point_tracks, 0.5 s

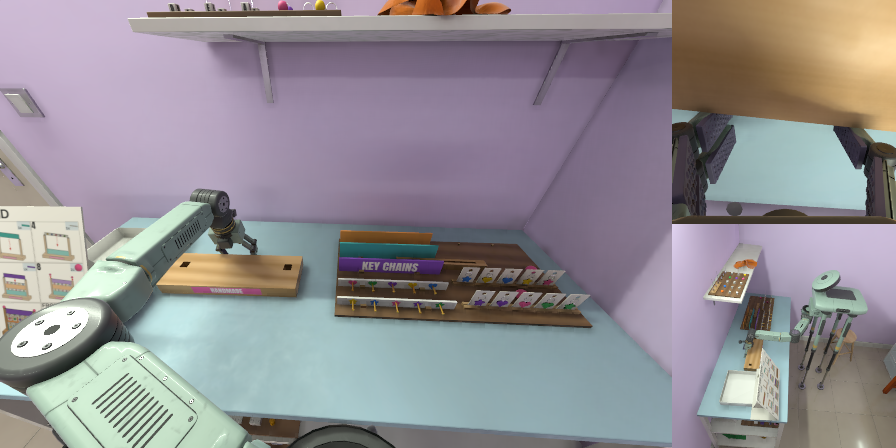R -327 99 763, -3 62 78, -99 6 -8, 85. Base. Head 3 36. Camera 555, 0 -81 -59
0: (226.7, 231.1, 0.669)
1: (254.8, 251.0, 0.768)
2: (222.9, 253.1, 0.759)
base: (0.000, 0.000, 0.000)
head: (0.051, 0.626)

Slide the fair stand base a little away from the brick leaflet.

0: (226.9, 227.8, 0.674)
1: (254.7, 248.1, 0.773)
2: (222.8, 250.6, 0.762)
